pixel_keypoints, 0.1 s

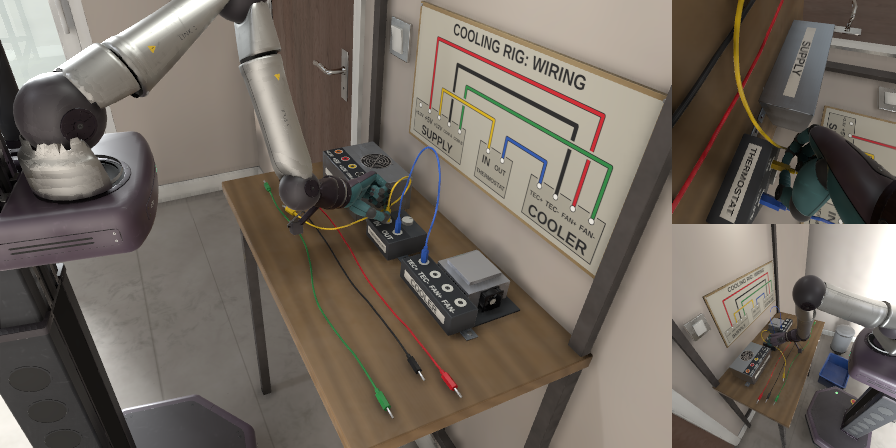R 118 -20 1060, 86 47 21, 12 -58 81, 0, tips 15 35 106, 18 56 109, 7 45 63, -10 43 56, -22 41 51. Base. Camera 660, 0 -81 -58

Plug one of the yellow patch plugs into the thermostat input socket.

R506442498554486501555481496t505518490i505482487m500500500r500500500l501499501 B500500500
